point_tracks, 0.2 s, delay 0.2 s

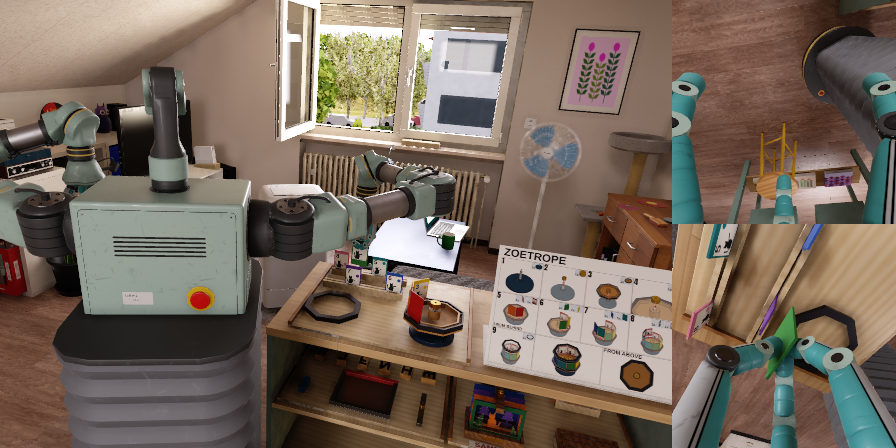R 73 61 1397, -8 93 35, -29 32 -90, 0, tips 0 -10 146, 6 4 146, -6 4 146. L -616 -15 1178, -6 94 34, 99 2 11, 142, tips 0 82 147, 71 -41 147, -71 -41 147. Base. Camera 1588, 6 -94 -34
0: (364.0, 205.2, 1.354)
1: (360.6, 242.3, 1.406)
2: (358.9, 244.7, 1.388)
3: (0.000, -0.010, 0.146)
4: (0.006, 0.004, 0.146)
5: (-0.006, 0.004, 0.146)
10: (82.4, 170.0, 1.137)
11: (122.3, 217.5, 1.187)
12: (54.2, 216.2, 1.170)
13: (0.000, 0.082, 0.147)
14: (0.071, -0.041, 0.147)
15: (-0.071, -0.041, 0.147)
base: (0.000, 0.000, 0.000)

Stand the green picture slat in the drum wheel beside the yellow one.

0: (403.8, 214.3, 1.306)
1: (397.4, 252.1, 1.359)
2: (396.1, 254.7, 1.340)
3: (0.000, 0.003, 0.140)
4: (-0.006, -0.007, 0.137)
5: (0.006, -0.006, 0.137)
10: (82.6, 170.0, 1.138)
11: (122.5, 217.5, 1.187)
12: (54.3, 216.2, 1.170)
